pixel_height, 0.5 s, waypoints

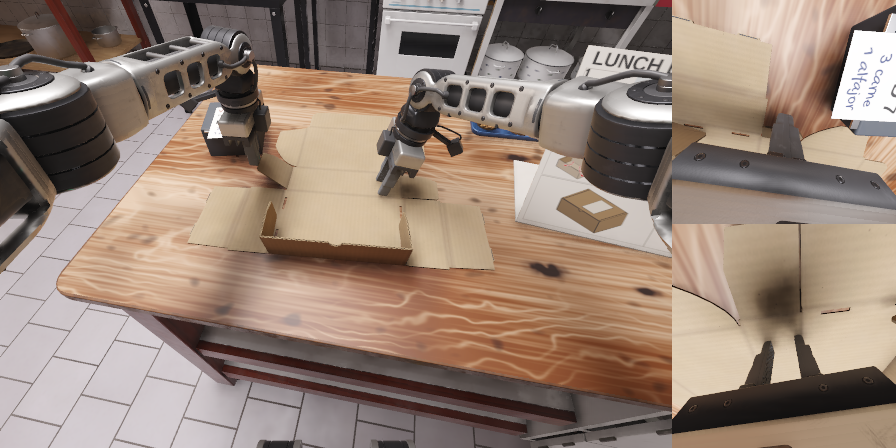R 99 457 472, -27 96 0, 1 0 -100, 30. L -166 417 503, 0 100 1, 11 -1 99, 0. Base. Head 0 52. Camera 473, 0 78 62, 100 0 0

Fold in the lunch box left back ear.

R383187003500500499500 L273153069497500488500 E500499
